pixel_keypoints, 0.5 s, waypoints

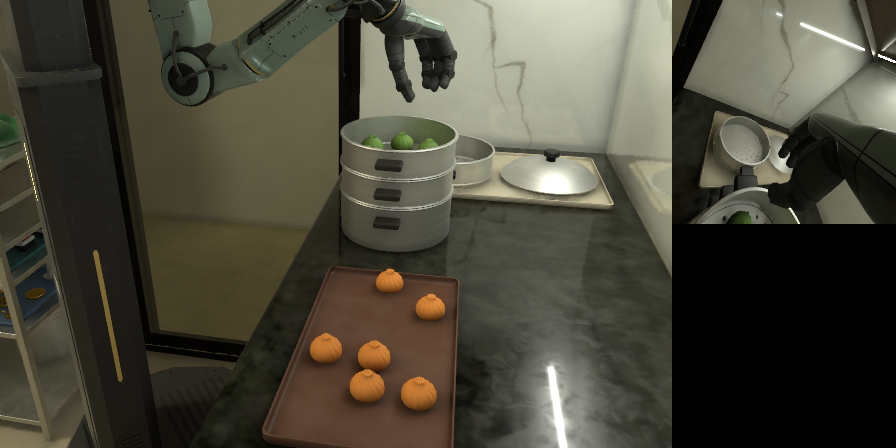R 154 -256 1154, 22 85 48, 69 -48 54, 39, tips 19 27 149, 27 88 150, 6 82 150, -16 85 145. Base. Camera 1336, 0 -90 -44

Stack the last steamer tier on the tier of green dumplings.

R567204555569301560586287551t500505500i500494500m500497500r500494500 B500500500
